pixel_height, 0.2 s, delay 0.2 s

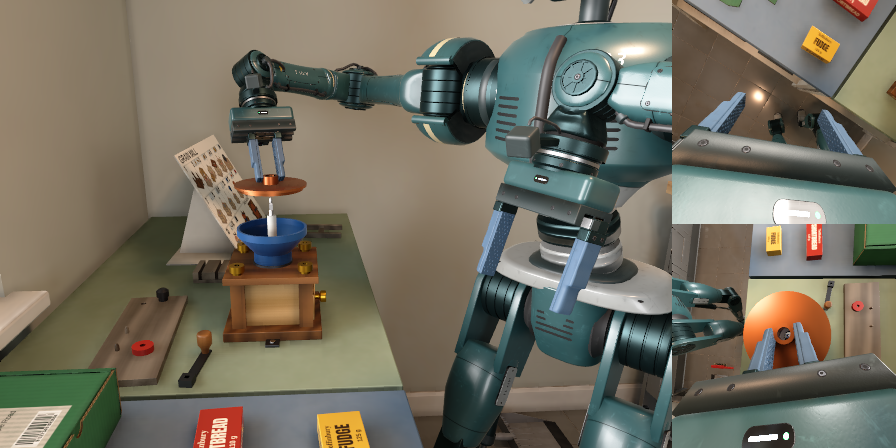R -115 167 895, 18 82 -54, -95 0 -32, 27. L 197 212 513, -29 95 -12, -39 0 92, 102. Base. Camera 444, 0 28 96, 100 0 0

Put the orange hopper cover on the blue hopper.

R269180263500500500490 L522280232 B500500500
